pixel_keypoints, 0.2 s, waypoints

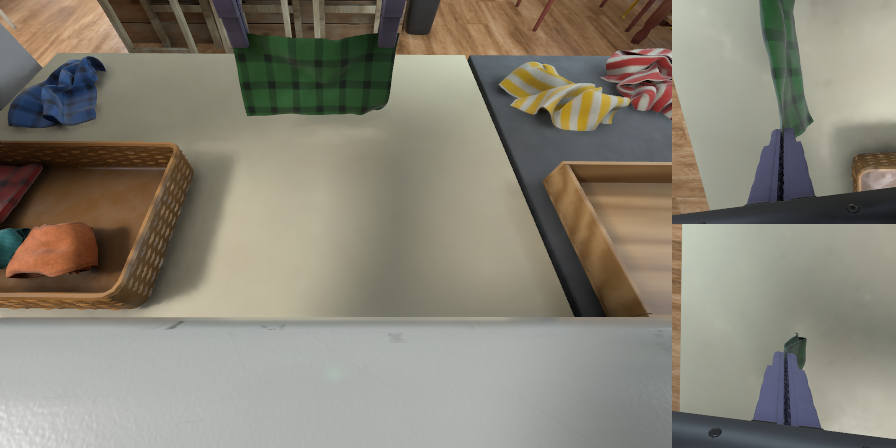R 73 -271 381, 0 34 94, -1 94 -34, 2. L -139 -271 382, -1 34 94, 0 94 -34, 2. Base. Head 0 60. Camera 1145, 0 -50 -87

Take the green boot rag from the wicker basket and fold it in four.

R571093500549210498550222502 L362094498401222500403210496 B500500500
